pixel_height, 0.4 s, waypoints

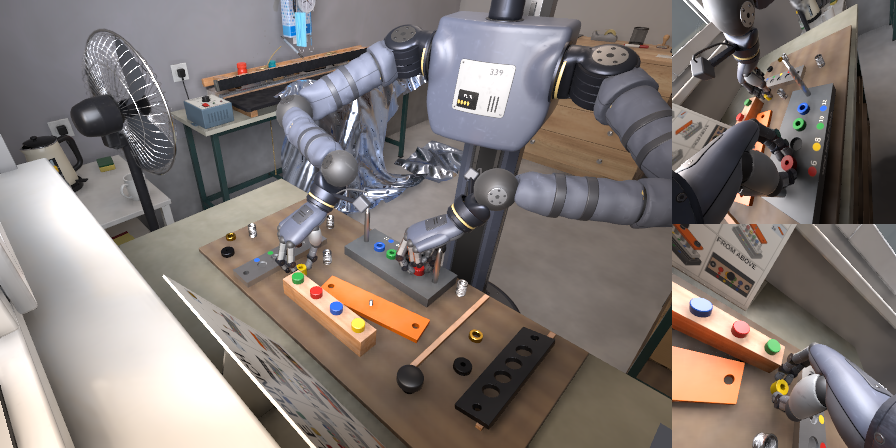R -78 561 655, -2 100 -2, -83 -3 -56, 16, tips 15 31 124, 24 61 125, 6 64 125, -10 41 58, -21 40 53. L 165 543 635, -2 100 0, 99 2 -10, 18, tips 15 -30 124, 24 -63 125, 6 -63 125, -10 -43 56, -22 -42 51. Base. Camera 596, -1 57 82, 100 1 0

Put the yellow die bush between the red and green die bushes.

R301266035500500500485t500507498i499497499m500496498r499501499l500500499 L419265053500500500508t500503500i500496500m500496500r500500500l501501500 B500500500
